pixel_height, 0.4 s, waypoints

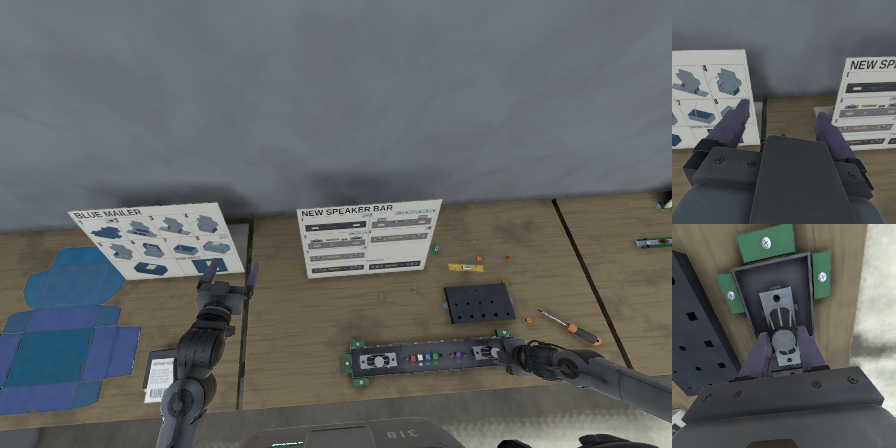R 533 904 -94, 0 100 0, 7 0 -100, 38. L -266 634 135, 0 46 89, 99 15 -8, 94. Base. Head -4 68. Camera 946, 0 93 38, 100 0 0

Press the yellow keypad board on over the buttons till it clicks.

R499345073500501500500 B500500500
